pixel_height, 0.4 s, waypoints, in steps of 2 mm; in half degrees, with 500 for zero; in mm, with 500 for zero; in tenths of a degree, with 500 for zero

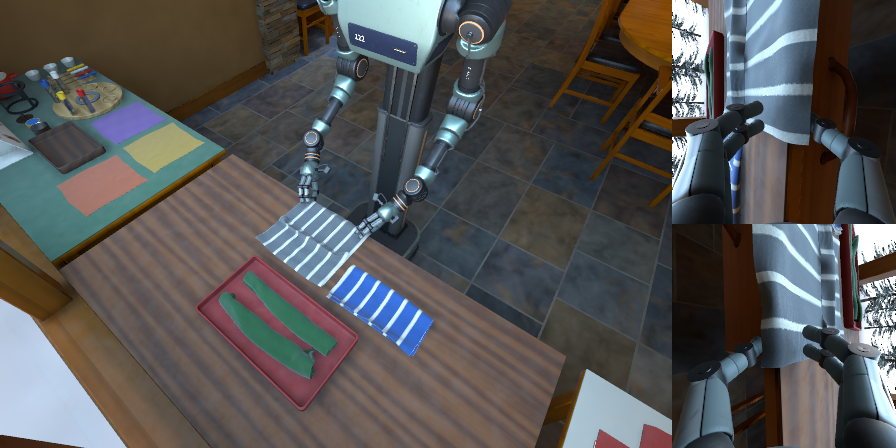R -105 941 857, -7 55 -83, -38 -79 -49, 40, tips 0 -29 145, 12 28 146, -12 29 146. L 95 941 700, -74 57 -36, 38 79 48, 44, tips 0 31 145, 12 -31 146, -12 -30 147. Base. Camera 1724, 0 78 62, 100 0 0

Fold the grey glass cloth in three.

R308198394503500498498t500500501i500498501m500497501 L363231395503500498490t500495500i500505500m500504500 B500500500
